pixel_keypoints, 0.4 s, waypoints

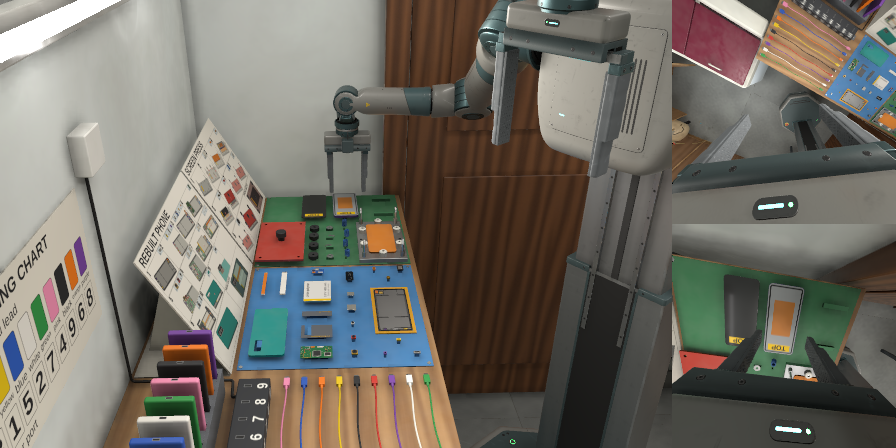R 34 -108 1872, 2 89 45, 100 -3 2, 81. L 257 -92 782, 2 89 46, -62 -35 70, 128. Base. Camera 843, -2 -89 -46

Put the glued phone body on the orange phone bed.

R507398516491454516525454516 L722238500 B500500500
